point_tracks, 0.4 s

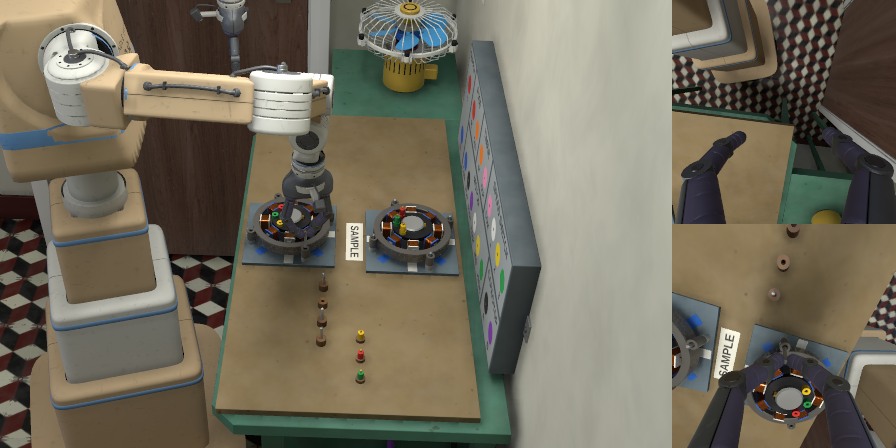R -56 13 1688, -4 74 67, -97 13 -21, 1, tips 0 -7 147, 0 10 146. L -226 -358 1998, -3 75 66, -15 -66 74, 89, tips 0 53 146, 0 -52 147. Base. Camera 2049, 3 -75 -66
0: (306.9, 180.2, 1.608)
1: (310.9, 229.0, 1.690)
2: (300.0, 230.5, 1.685)
3: (0.000, -0.007, 0.147)
4: (0.000, 0.010, 0.146)
10: (230.8, 13.9, 1.919)
11: (231.8, 49.9, 2.039)
12: (235.2, 75.6, 1.958)
13: (0.000, 0.053, 0.146)
14: (0.000, -0.052, 0.147)
base: (0.000, 0.000, 0.000)

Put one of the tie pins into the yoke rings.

0: (306.8, 187.2, 1.619)
1: (310.5, 235.3, 1.701)
2: (300.2, 236.7, 1.697)
3: (0.000, -0.001, 0.144)
4: (0.000, 0.002, 0.143)
10: (230.8, 13.9, 1.919)
11: (231.8, 50.0, 2.039)
12: (235.2, 75.6, 1.958)
13: (0.000, 0.054, 0.146)
